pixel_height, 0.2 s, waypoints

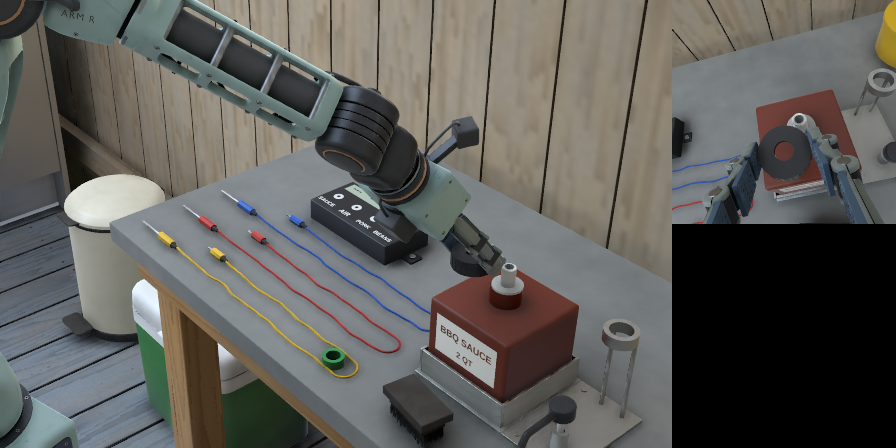R 155 672 1019, 49 77 42, 65 0 -76, 50. Base. Camera 879, 0 53 85, 100 0 0

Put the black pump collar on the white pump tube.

R476259207500500500490 B500500500
